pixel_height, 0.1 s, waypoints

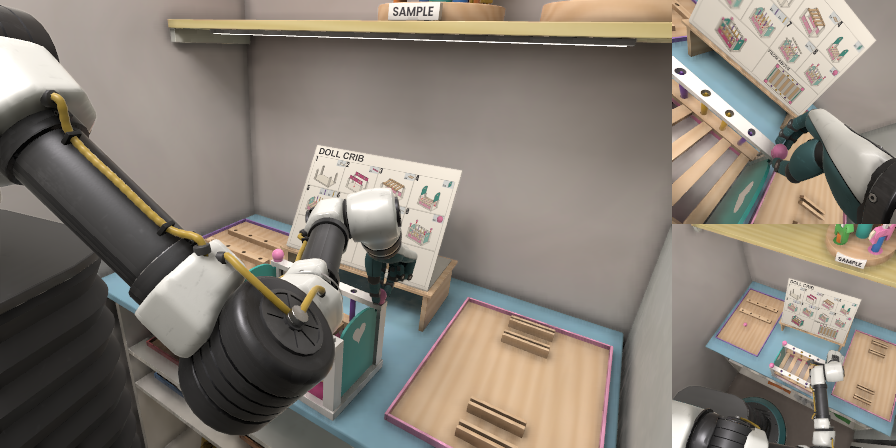R 95 422 660, -1 100 0, 45 0 89, 18, tips 15 30 124, 24 63 126, 6 63 126, -10 40 58, -21 40 53. Base. Camera 601, 1 40 92, 100 -3 0

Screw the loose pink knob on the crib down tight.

R379291179499554499486t502513497i499492498m500492497r500501498l500501499 B500500500
